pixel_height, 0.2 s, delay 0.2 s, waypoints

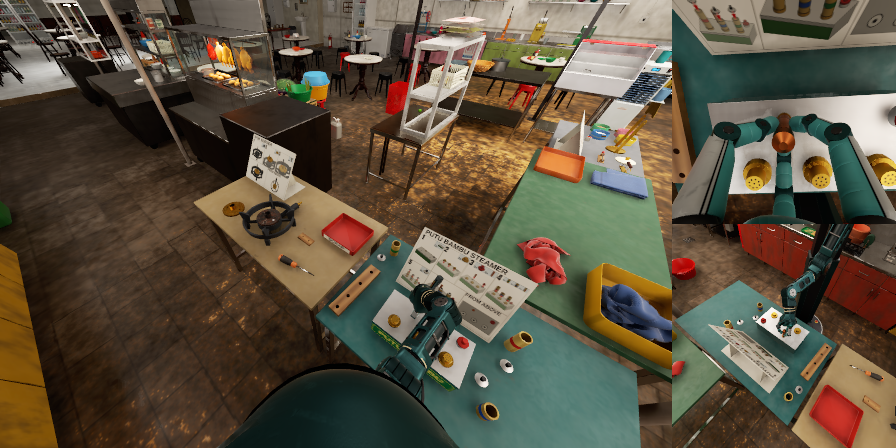R 317 836 361, 14 98 17, 29 12 -95, 14, tips 0 -16 151, 14 8 152, -12 7 151. Base. Camera 970, 0 72 69, 100 0 0

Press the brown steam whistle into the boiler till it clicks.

R419307136500499500501t500499500i501500500m499500500 B500500500
